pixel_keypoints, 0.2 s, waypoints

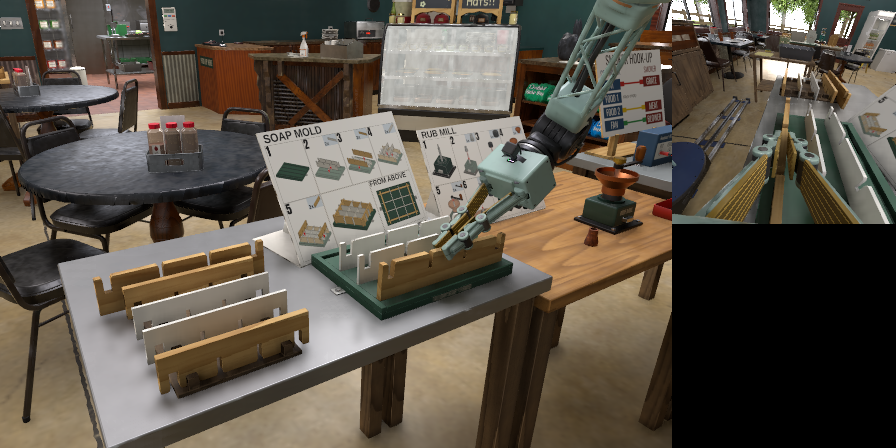R 216 39 982, -71 67 -20, -53 -33 78, 11. Base. Camera 510, 1 -92 -38

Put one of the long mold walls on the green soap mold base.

R649471500612537506605532497 B500500500
